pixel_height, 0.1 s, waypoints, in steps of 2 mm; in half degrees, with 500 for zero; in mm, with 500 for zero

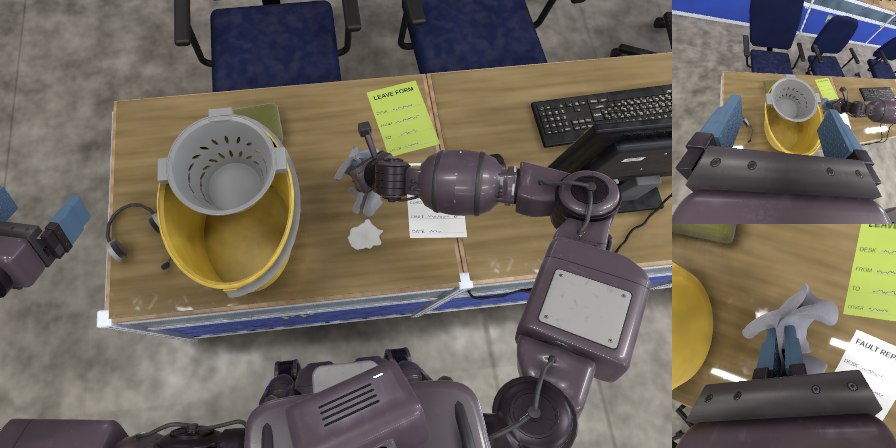R 66 999 443, -31 81 50, 83 -2 55, 7. L -371 550 188, 17 46 87, 99 -10 -14, 94. Camera 1902, 1 96 29, 100 -1 0

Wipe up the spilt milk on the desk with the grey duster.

R363197435492484495501 L038206676
